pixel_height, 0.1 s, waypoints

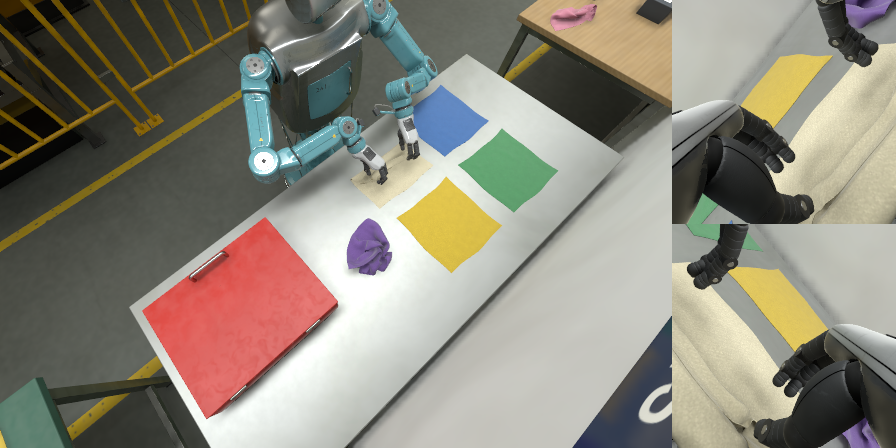R 100 990 602, 8 99 -11, 78 -13 -62, 36, tips 15 21 124, 21 72 126, 4 72 125. L 223 989 701, 8 99 -11, -42 14 90, 36, tips 15 -22 124, 21 -73 125, 4 -72 125. Base. Camera 1039, -4 92 39, 100 4 0

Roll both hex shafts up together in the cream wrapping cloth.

R373174048500500500502t500498500i500502500m500502500 L405151049500500500503t500503500i500498500m500497500 B500500500
